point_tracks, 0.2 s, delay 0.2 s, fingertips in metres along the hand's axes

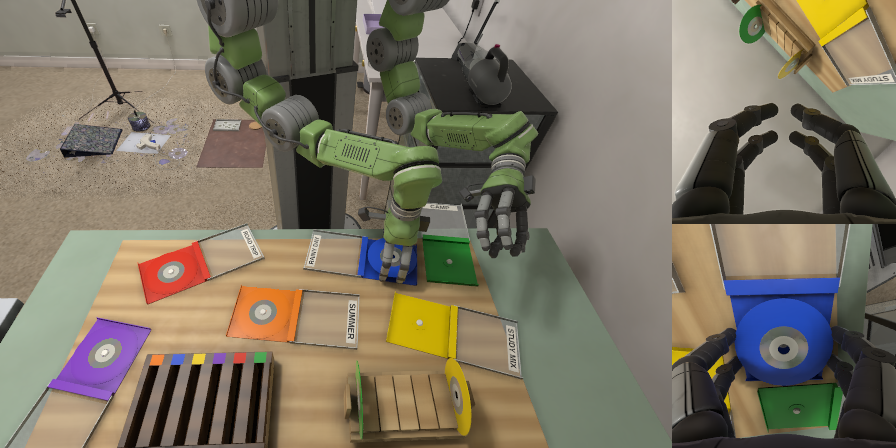R 130 73 793, -4 66 75, 14 -74 66, 102, tips 19 -59 146, 18 59 147, -18 58 147, -18 -58 147. L 288 39 607, -27 88 -40, 68 47 56, 13, tips 18 15 146, 18 -14 146, -18 -15 146, -18 14 146. Base. Camera 662, 4 -67 -75
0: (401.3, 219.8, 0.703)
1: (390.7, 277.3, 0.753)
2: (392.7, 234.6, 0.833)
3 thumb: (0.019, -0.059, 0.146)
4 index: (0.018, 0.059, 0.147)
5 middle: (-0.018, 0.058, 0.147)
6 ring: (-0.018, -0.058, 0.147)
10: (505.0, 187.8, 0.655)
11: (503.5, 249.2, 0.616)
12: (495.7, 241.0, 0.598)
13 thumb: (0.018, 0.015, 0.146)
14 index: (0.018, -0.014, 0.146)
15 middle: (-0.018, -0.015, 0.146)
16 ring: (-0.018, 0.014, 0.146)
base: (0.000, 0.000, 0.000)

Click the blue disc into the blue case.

0: (400.6, 222.1, 0.709)
1: (390.3, 276.4, 0.763)
2: (392.0, 238.9, 0.834)
3 thumb: (0.019, -0.057, 0.147)
4 index: (0.019, 0.055, 0.147)
5 middle: (-0.018, 0.055, 0.147)
6 ring: (-0.018, -0.056, 0.147)
10: (505.0, 187.9, 0.655)
11: (503.5, 249.3, 0.616)
12: (495.7, 241.1, 0.598)
13 thumb: (0.018, 0.014, 0.146)
